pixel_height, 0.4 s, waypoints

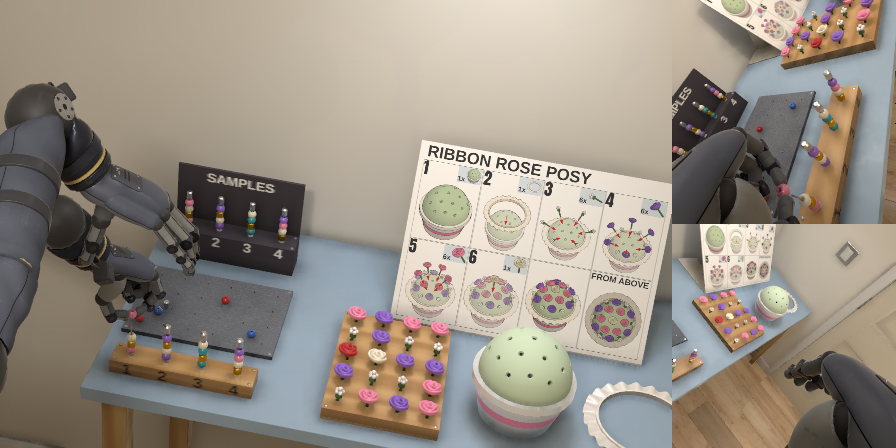R -150 800 1087, 0 100 0, 98 0 17, 96, tips 15 -12 123, 21 106 124, 4 106 125, -13 107 122, -28 104 102. L -186 1071 1299, 0 100 0, -81 0 -58, 3, tips 18 -34 106, 18 -58 108, 7 -44 69, -10 -41 61, -22 -40 55. Camera 1162, 6 56 83, 99 -11 0

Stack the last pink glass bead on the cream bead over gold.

R137255362 L131318089500500500498t500499500i500503499m500501501r500501501l500500501
